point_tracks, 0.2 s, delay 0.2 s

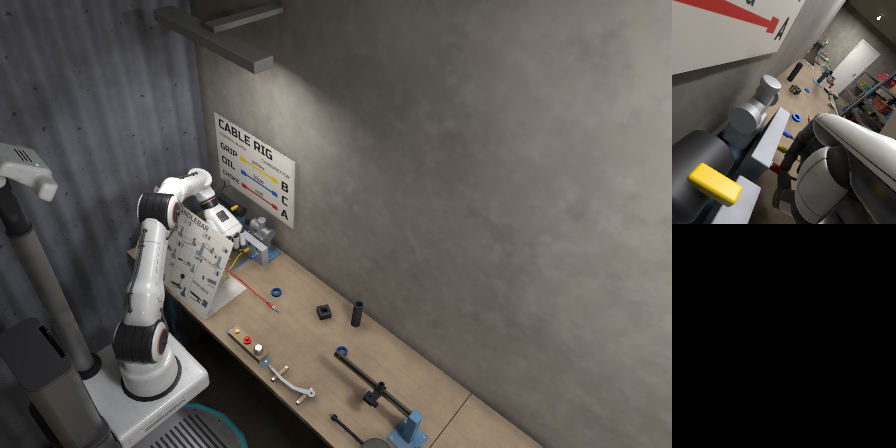R -391 94 1920, -2 76 66, 74 46 -50, 0, tips 23 55 155, 26 77 156, 9 62 96, -14 58 85, -30 58 77. Base. Camera 1439, 8 -73 -68
0: (229.4, 223.9, 1.841)
1: (231.4, 246.3, 1.925)
2: (234.7, 248.8, 1.915)
3: (0.023, 0.055, 0.155)
4: (0.026, 0.077, 0.156)
5: (0.009, 0.062, 0.096)
6: (-0.014, 0.058, 0.085)
7: (-0.030, 0.058, 0.077)
base: (0.000, 0.000, 0.000)

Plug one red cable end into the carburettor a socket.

0: (233.1, 220.9, 1.850)
1: (234.9, 243.2, 1.935)
2: (238.4, 245.7, 1.924)
3: (0.027, 0.075, 0.143)
4: (0.031, 0.057, 0.144)
5: (0.009, 0.062, 0.091)
6: (-0.015, 0.059, 0.081)
7: (-0.030, 0.059, 0.073)
